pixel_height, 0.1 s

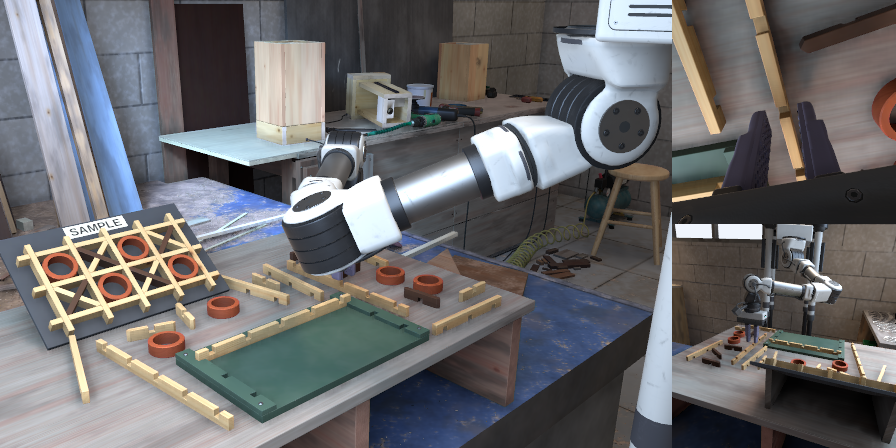R 18 475 1190, 0 100 0, 71 0 70, 22. Base. Camera 515, 0 31 95, 100 -1 0

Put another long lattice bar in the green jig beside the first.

R343269040501500500500 B500500500
